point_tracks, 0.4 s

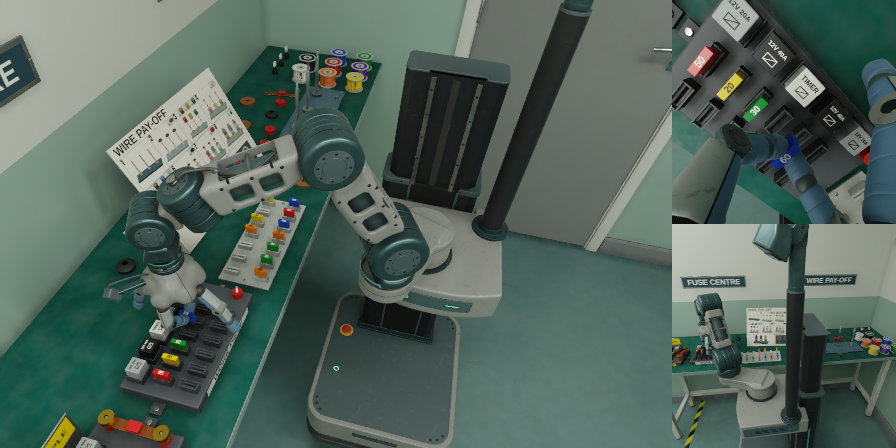R -291 174 904, -4 69 72, 24 -70 67, 1, tips 0 -8 155, 99 0 155, 0 12 156, -100 0 155. Base. Camera 869, 5 -71 -70
0: (170.9, 275.5, 0.817)
1: (181.9, 317.8, 0.897)
2: (187.0, 308.7, 0.911)
3: (0.000, -0.008, 0.155)
4: (0.099, 0.000, 0.155)
5: (0.000, 0.012, 0.156)
6: (-0.100, 0.000, 0.155)
base: (0.000, 0.000, 0.000)

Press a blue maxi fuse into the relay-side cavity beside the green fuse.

0: (169.6, 281.2, 0.817)
1: (180.5, 322.9, 0.897)
2: (185.3, 314.3, 0.910)
3: (0.000, 0.014, 0.139)
4: (0.098, 0.000, 0.155)
5: (0.000, -0.024, 0.127)
6: (-0.097, 0.000, 0.156)
